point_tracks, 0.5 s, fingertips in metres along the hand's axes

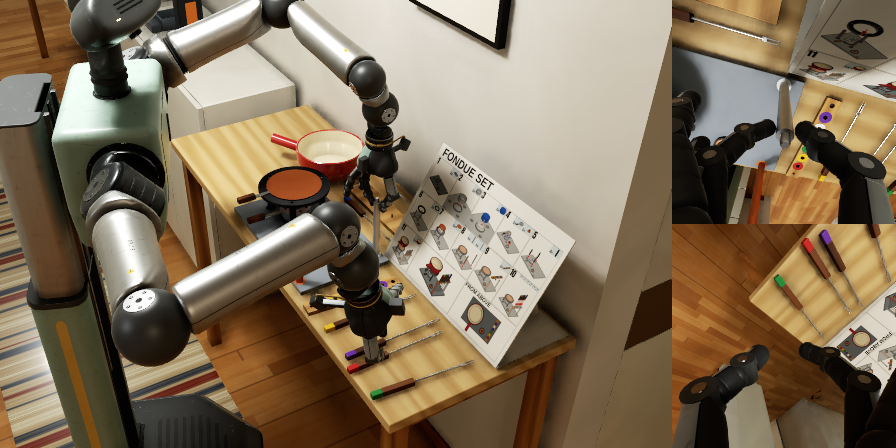R 76 200 1309, 22 60 77, 15 -80 58, 26, tips 0 -23 145, 23 102 129, 0 21 147, -23 103 129. L 93 -49 1727, 0 82 58, 64 44 -63, 17, tips 0 19 144, 23 -78 145, 0 -15 146, -23 -78 145. Base. Camera 1135, -1 -81 -59
0: (366.5, 303.9, 1.217)
1: (377.9, 352.8, 1.296)
2: (381.0, 328.7, 1.323)
3 thumb: (0.000, -0.023, 0.145)
4 index: (0.023, 0.102, 0.129)
5 middle: (0.000, 0.021, 0.147)
6 ring: (-0.023, 0.103, 0.129)
10: (377.9, 154.7, 1.657)
11: (382.0, 204.6, 1.715)
12: (370.9, 197.7, 1.738)
13 thumb: (0.000, 0.019, 0.144)
14 index: (0.023, -0.078, 0.145)
15 middle: (0.000, -0.015, 0.146)
16 ring: (-0.023, -0.078, 0.145)
base: (0.000, 0.000, 0.000)

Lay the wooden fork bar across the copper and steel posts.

4 index: (0.023, 0.102, 0.130)
5 middle: (0.000, 0.022, 0.147)
10: (377.4, 155.2, 1.656)
11: (384.4, 199.9, 1.731)
12: (367.3, 203.0, 1.721)
13 thumb: (0.000, 0.020, 0.145)
14 index: (0.023, -0.100, 0.131)
15 middle: (0.000, -0.017, 0.147)
16 ring: (-0.023, -0.099, 0.132)
